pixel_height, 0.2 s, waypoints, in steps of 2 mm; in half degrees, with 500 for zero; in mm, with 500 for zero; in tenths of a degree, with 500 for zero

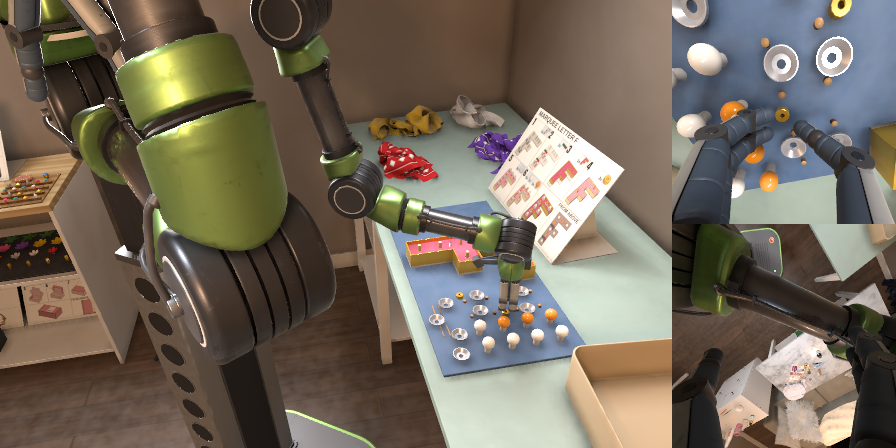R -219 137 430, 0 100 0, 89 0 -45, 126, tips 0 -75 146, 12 74 147, -12 74 147. L 324 886 934, 0 100 -3, 27 2 96, 20, tips 0 19 145, 12 -18 147, -12 -18 147. Base. Camera 1736, -5 56 83, 100 9 0

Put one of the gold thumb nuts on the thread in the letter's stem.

R091091800500500500500 L507300423501507501501t500500500i500500500m500500500 B500500500
